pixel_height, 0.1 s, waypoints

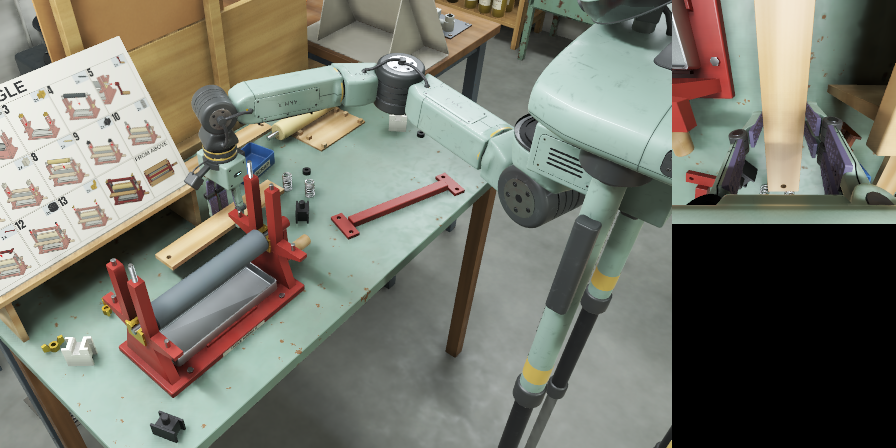R -218 869 992, -1 100 1, -76 -1 65, 51. Base. Camera 928, 0 67 74, 100 0 0

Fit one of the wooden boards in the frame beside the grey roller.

R228182142499501499491 B500500500
